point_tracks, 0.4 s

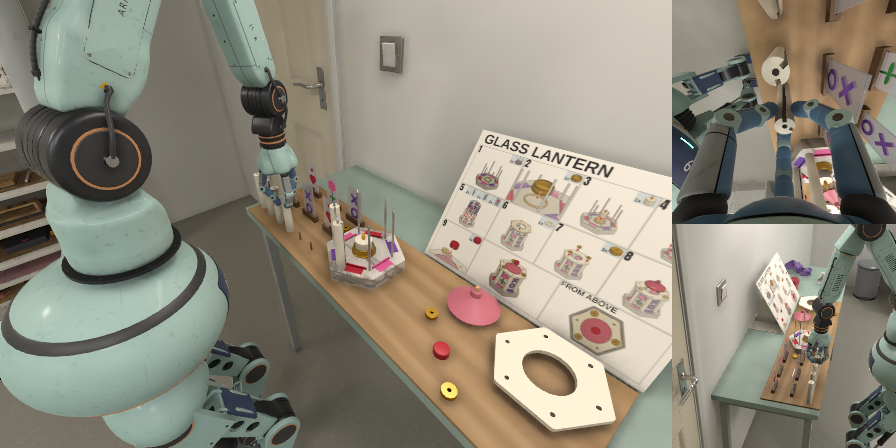R -132 -61 808, 7 81 58, 100 -5 -6, 17, tips 0 -16 146, 15 9 146, -14 8 146. Base. Camera 513, -7 -81 -58
0: (275.1, 155.6, 0.739)
1: (276.5, 199.6, 0.810)
2: (290.9, 198.8, 0.807)
3: (0.000, -0.016, 0.146)
4: (0.015, 0.009, 0.146)
5: (-0.014, 0.008, 0.146)
base: (0.000, 0.000, 0.000)

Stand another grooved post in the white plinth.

0: (274.6, 153.2, 0.735)
1: (278.9, 197.4, 0.806)
2: (287.7, 197.0, 0.804)
3: (0.000, -0.011, 0.144)
4: (0.009, 0.005, 0.142)
5: (-0.006, 0.004, 0.143)
